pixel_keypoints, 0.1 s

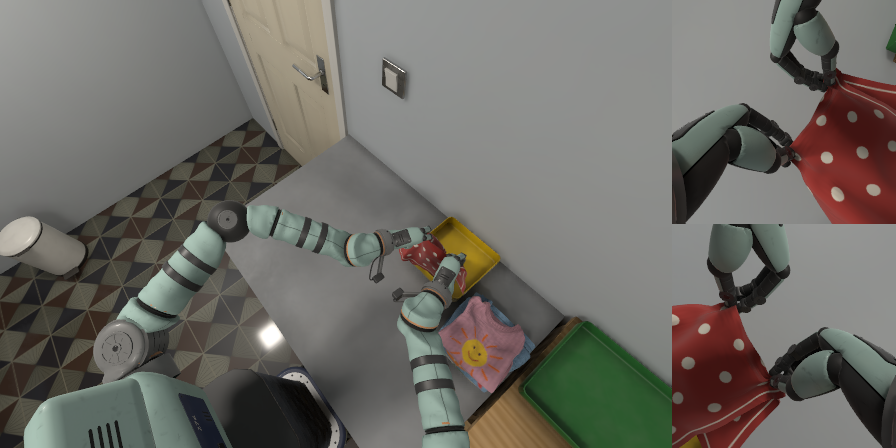R 293 99 779, 58 -2 82, 33 -91 -25, 0, tips 13 36 103, 19 44 105, 4 44 104. L 228 33 821, 62 -2 78, -72 38 58, 0, tips 13 -42 101, 18 -48 106, 3 -37 101. Base. Camera 983, -11 -47 -88

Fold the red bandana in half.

R603569498616564498620553498t503523488i497485493m500494497 L566522498584520498590516498t503481489i499521490m500501499
